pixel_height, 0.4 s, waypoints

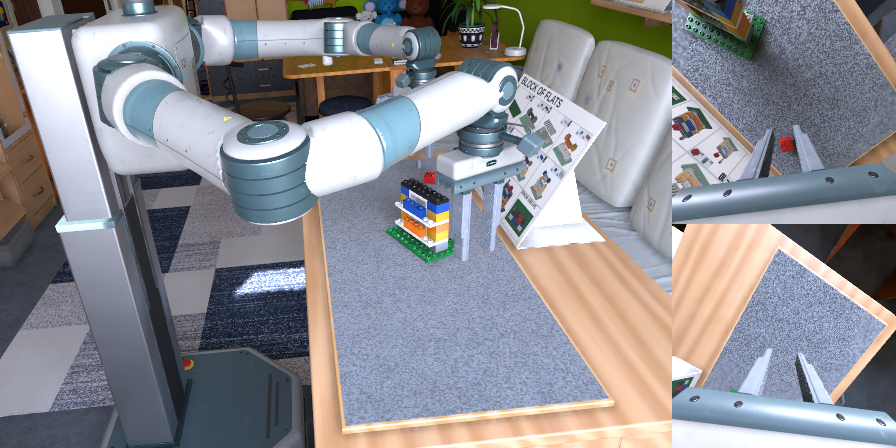R 192 467 784, 0 100 1, -88 0 -47, 43. L 179 509 1330, 0 100 -1, -88 1 48, 36. Base. Camera 630, -3 47 88, 100 6 0

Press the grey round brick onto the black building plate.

R473246163 L418146076501565500500 B500500500
